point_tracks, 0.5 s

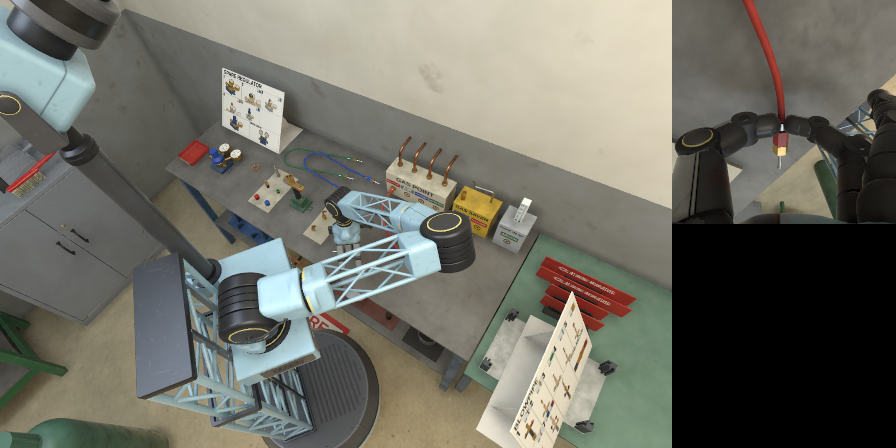R 58 104 1474, 16 64 75, 0 76 -65, 2, tips 0 -16 159, 30 100 174, 0 10 161, -30 100 174. Base. Camera 1344, -15 -53 -84
0: (345.8, 230.4, 1.384)
1: (349.9, 247.5, 1.481)
2: (350.0, 252.1, 1.466)
3: (0.000, -0.016, 0.159)
4: (0.030, 0.100, 0.174)
5: (0.000, 0.010, 0.161)
6: (-0.030, 0.100, 0.174)
base: (0.000, 0.000, 0.000)

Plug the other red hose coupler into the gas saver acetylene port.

0: (344.9, 237.6, 1.413)
1: (349.0, 254.2, 1.510)
2: (349.6, 258.2, 1.496)
3: (0.000, 0.006, 0.144)
4: (0.030, 0.097, 0.175)
5: (0.000, -0.024, 0.135)
6: (-0.030, 0.097, 0.175)
